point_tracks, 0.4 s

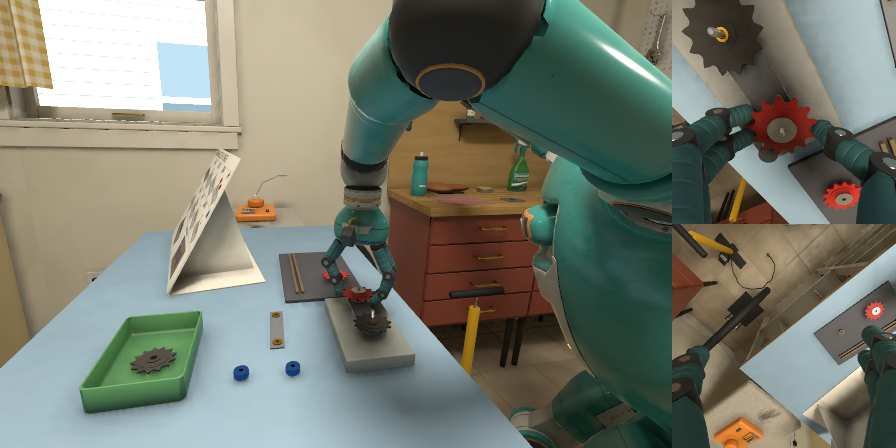R 168 -253 869, -3 97 26, -42 22 -88, 126, tips 0 -75 146, 12 74 147, -12 74 147. L 37 113 582, -3 96 26, -93 -12 35, 49, tips 0 33 145, 12 -33 146, -12 -33 146. Base. Camera 318, 3 -97 -26
0: (404.8, 72.8, 0.838)
1: (407.5, 124.5, 0.933)
2: (393.3, 122.6, 0.804)
3: (0.000, -0.075, 0.146)
4: (0.012, 0.074, 0.147)
5: (-0.012, 0.074, 0.147)
10: (360.2, 221.2, 0.550)
11: (338.0, 285.4, 0.594)
12: (376.4, 293.2, 0.570)
13: (0.000, 0.033, 0.145)
14: (0.012, -0.033, 0.146)
15: (-0.012, -0.033, 0.146)
base: (0.000, 0.000, 0.000)

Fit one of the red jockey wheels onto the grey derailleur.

0: (404.8, 72.7, 0.838)
1: (407.5, 124.5, 0.933)
2: (393.3, 122.6, 0.804)
10: (360.3, 222.2, 0.550)
11: (344.9, 287.7, 0.589)
12: (369.1, 292.6, 0.574)
13: (0.000, 0.023, 0.144)
14: (0.012, -0.026, 0.146)
15: (-0.012, -0.024, 0.146)
